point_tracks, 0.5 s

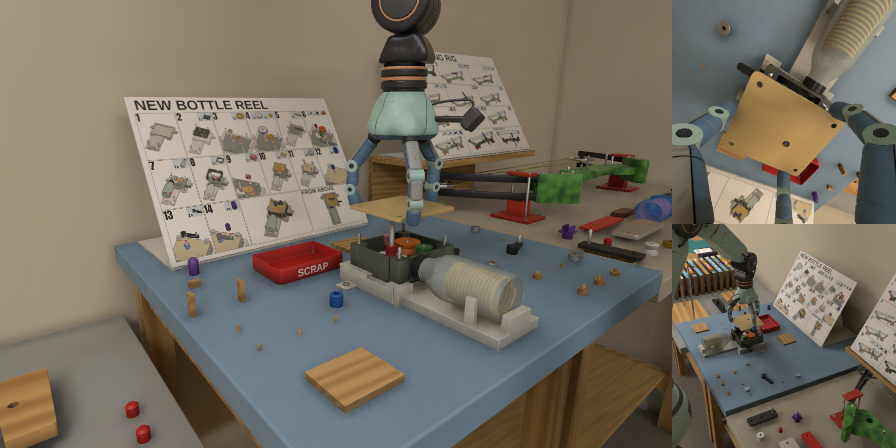R 88 -29 594, 0 96 28, -80 17 -58, 113, tips 0 -66 147, 56 32 147, -56 31 146. Base. Camera 243, -1 -97 -26
0: (401.6, 113.4, 0.561)
1: (430.2, 195.9, 0.633)
2: (361.6, 209.2, 0.556)
3: (0.000, -0.066, 0.147)
4: (0.056, 0.032, 0.147)
5: (-0.056, 0.031, 0.146)
base: (0.000, 0.000, 0.000)

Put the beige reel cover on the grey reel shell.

0: (402.5, 120.8, 0.559)
1: (427.9, 203.6, 0.626)
2: (367.2, 216.3, 0.557)
3: (0.000, -0.061, 0.147)
4: (0.045, 0.028, 0.148)
5: (-0.045, 0.027, 0.147)
